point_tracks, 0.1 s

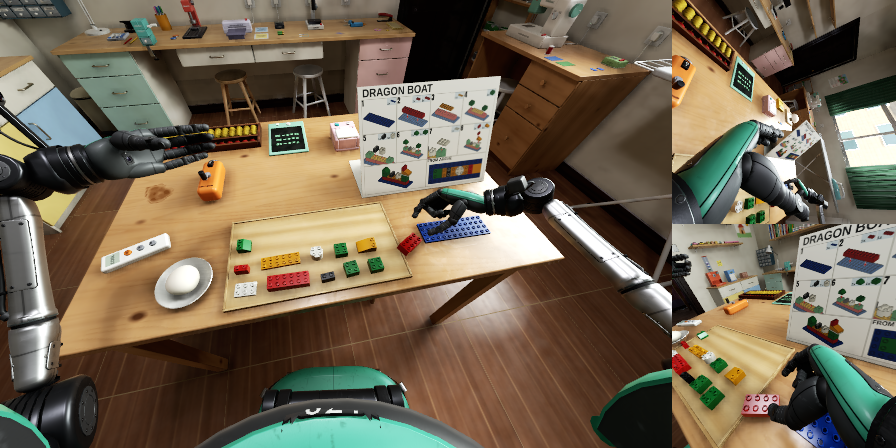R 224 -4 568, -65 67 36, -45 -72 52, 28, tips 15 17 124, 15 77 125, 6 43 74, -10 40 66, -21 39 60. L -255 -148 379, 99 -10 -8, -2 51 -86, 96, tips 15 12 123, 21 -106 124, 4 -106 125, -13 -107 122, -28 -104 102. Base. Head -2 44. Camera 512, 0 -61 -79
0: (464.1, 187.1, 0.525)
1: (429.9, 228.4, 0.556)
2: (417.3, 214.6, 0.581)
3: (0.015, 0.017, 0.124)
4: (0.015, 0.077, 0.125)
5: (0.006, 0.043, 0.074)
6: (-0.010, 0.040, 0.066)
7: (-0.021, 0.039, 0.060)
10: (119.7, 144.7, 0.389)
11: (161.1, 142.9, 0.329)
12: (202.6, 130.5, 0.429)
13: (0.015, 0.012, 0.123)
14: (0.021, -0.106, 0.124)
15: (0.004, -0.106, 0.125)
16: (-0.013, -0.107, 0.122)
17: (-0.028, -0.104, 0.102)
base: (0.000, 0.000, 0.000)
head: (-0.033, 0.774)

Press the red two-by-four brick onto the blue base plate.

0: (458.2, 187.7, 0.530)
1: (426.8, 230.2, 0.555)
2: (413.1, 216.8, 0.579)
3: (0.015, 0.016, 0.124)
4: (0.015, 0.078, 0.125)
10: (119.7, 144.8, 0.389)
11: (161.1, 142.9, 0.329)
12: (202.6, 130.5, 0.429)
